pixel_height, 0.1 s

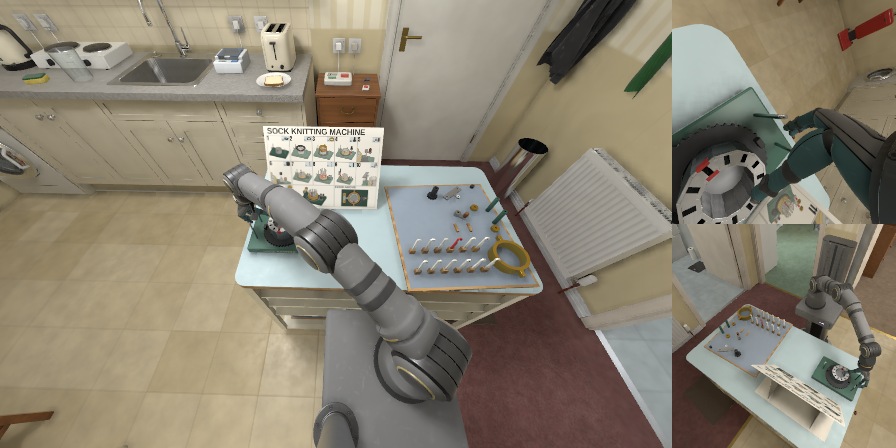R -252 598 458, 43 87 26, -90 43 6, 81, tips 13 -10 103, 17 87 105, 4 88 105. Base. Camera 697, 0 81 58, 100 0 0

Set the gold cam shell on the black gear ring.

R261213121499503500484t500511501i500489500m500488500
